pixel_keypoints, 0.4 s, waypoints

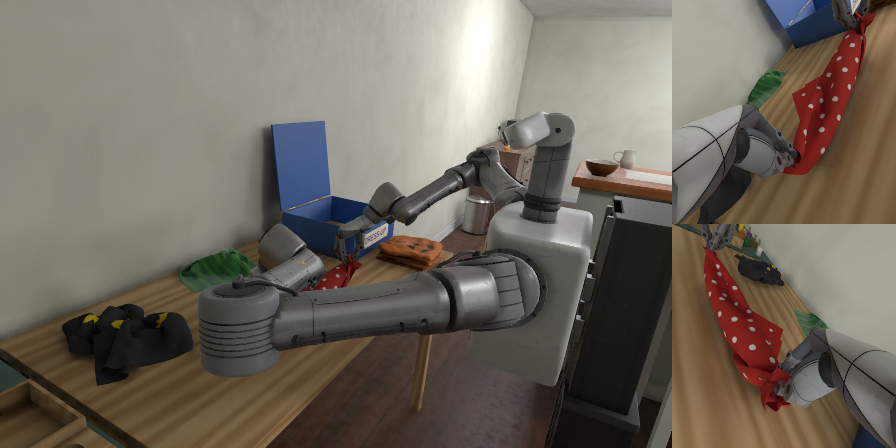R 39 114 1397, -7 95 31, -99 -4 -11, 0, tips 17 42 134, 26 58 136, 4 58 137, -11 52 132. L -158 206 1065, -7 95 31, 42 31 -85, 0, tips 18 -48 133, 27 -55 136, 5 -50 135, -11 -52 131. Base. Camera 1426, 7 -95 -31

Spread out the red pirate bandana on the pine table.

R524522498524576497517576497t506541478i493474487m502482490r499501500 L446587496446660493443651499t505463477i490527486m500512492r500500500 B500500500
